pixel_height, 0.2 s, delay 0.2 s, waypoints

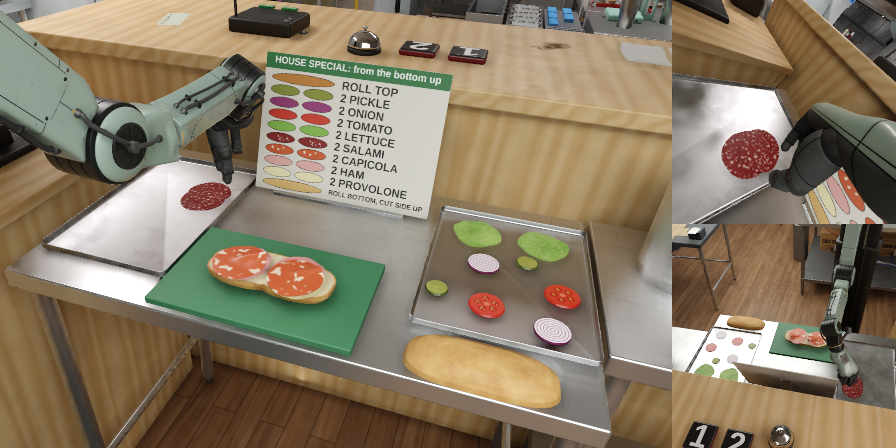R -225 535 1027, 0 100 -1, -41 1 91, 22, tips 19 27 149, 20 84 150, 8 53 89, -13 48 80. Base. Camera 609, 2 54 84, 100 -4 0

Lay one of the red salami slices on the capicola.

R220165068501495500499t500500500i500500500m500500500r500500499
